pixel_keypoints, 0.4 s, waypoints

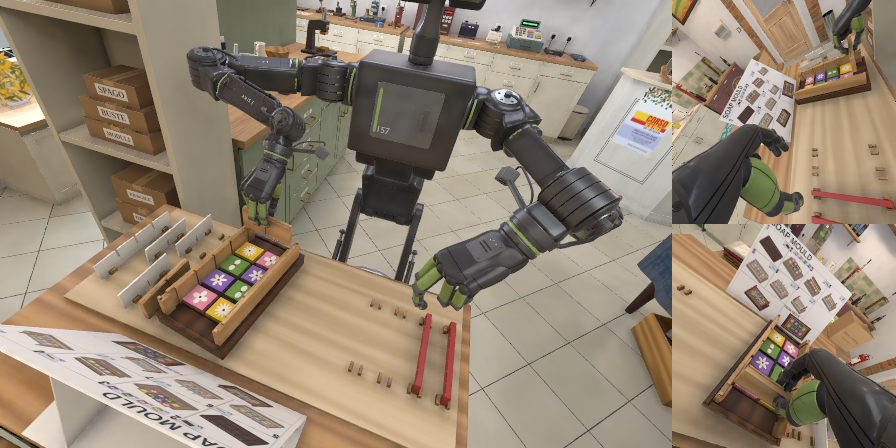R -164 -12 765, -12 76 64, -45 54 -71, 8, tips 15 36 124, 23 58 125, 6 58 125, -10 42 56, -22 42 51. L 171 114 511, -10 76 64, 98 -3 19, 60, tips 15 -9 125, 24 -84 125, 6 -84 126, -10 -40 66, -21 -39 59. Base. Camera 647, 10 -76 -64

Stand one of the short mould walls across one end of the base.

R430433510433492506428499513t500510497i499495498m500495498r501499500l501499501 L633523500630602501581608499t500500500i500500500m500500500r500500500l500500500 B500500501
